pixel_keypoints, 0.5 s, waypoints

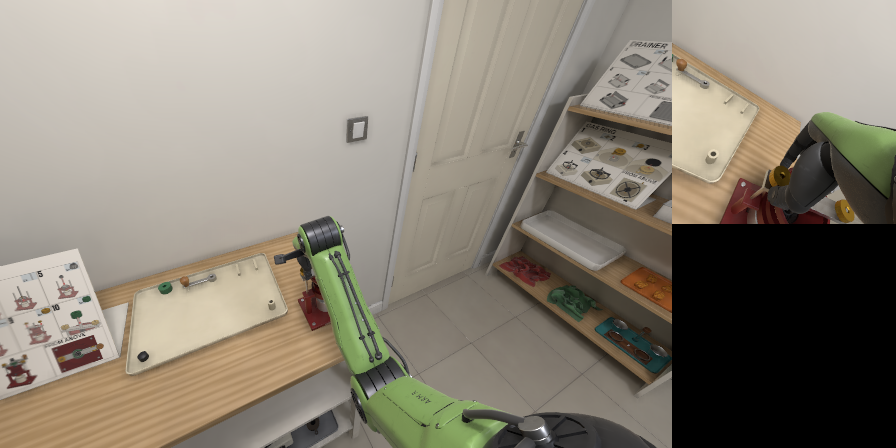R -80 118 718, 0 78 62, -33 -59 74, 14, tips 16 26 125, 15 67 125, 7 45 70, -10 42 62. Base. Camera 1581, 0 -80 -61

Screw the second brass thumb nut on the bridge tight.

R465514500469570507468561494t484510499i516491499m500500499r500500500 B500500500
